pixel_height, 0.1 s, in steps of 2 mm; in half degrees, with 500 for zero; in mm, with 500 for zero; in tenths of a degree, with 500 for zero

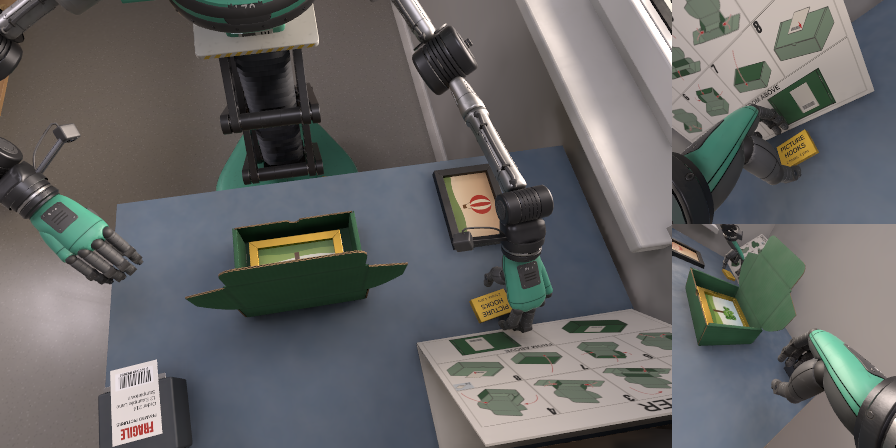R -348 654 228, 27 94 -20, 76 -34 -56, 29, tips 15 25 124, 21 69 125, 4 69 125, -12 70 121, -28 72 109. L 297 764 177, -1 100 1, -31 -2 95, 62, tips 15 -8 125, 24 -85 126, 6 -85 125, -10 -40 66, -21 -39 60. Base. Camera 1626, 0 92 40, 100 0 0

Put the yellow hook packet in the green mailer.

R125255486500500500499t500501500i500500500m500500500r500500500l500500500 L493304418500500500493t500494500i500505500m500505500r500500500l500500500 B500500500
